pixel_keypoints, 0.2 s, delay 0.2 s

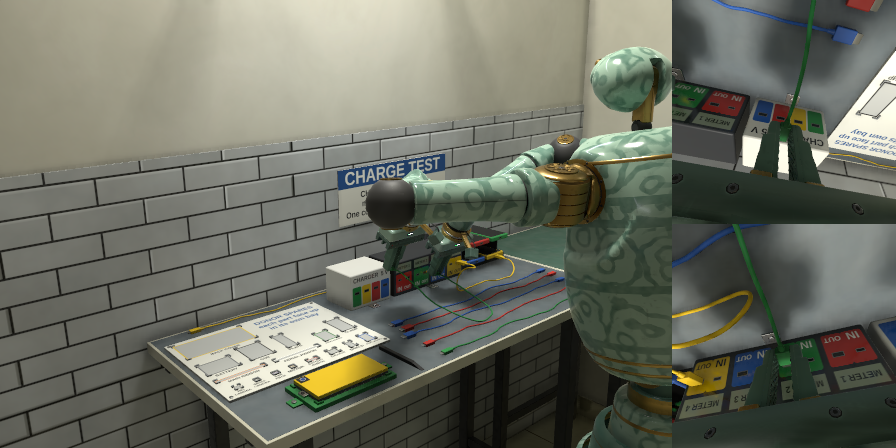R 257 117 1655, -26 76 59, -79 18 -58, 15. L 130 95 1526, -22 81 55, -79 18 -58, 11. Base. Camera 604, -3 -97 -26

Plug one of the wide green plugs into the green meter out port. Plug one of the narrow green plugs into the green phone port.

R613517505599567502593571507 L567497500551559502556557498 B500500500
